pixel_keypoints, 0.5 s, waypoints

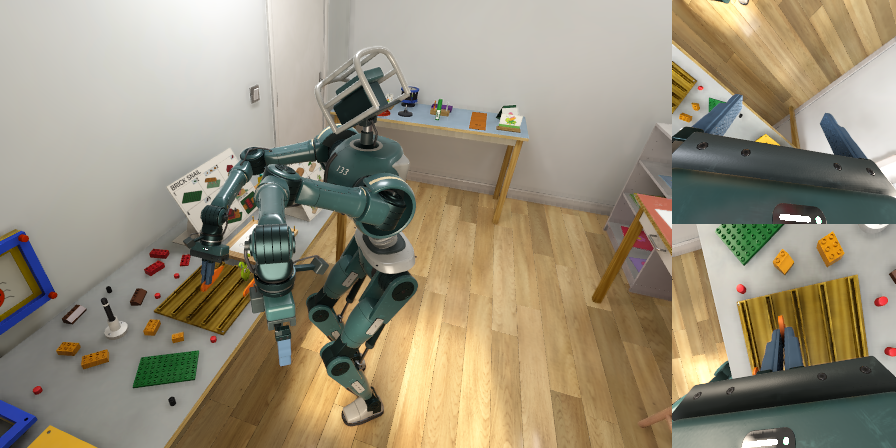R -411 178 1212, -16 97 16, -95 -20 25, 5. L -107 206 720, -3 84 55, 28 53 -80, 110. Base. Camera 932, 3 -84 -55

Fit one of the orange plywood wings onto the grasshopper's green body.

R387466602388515614384513612 L439590500 B500500500
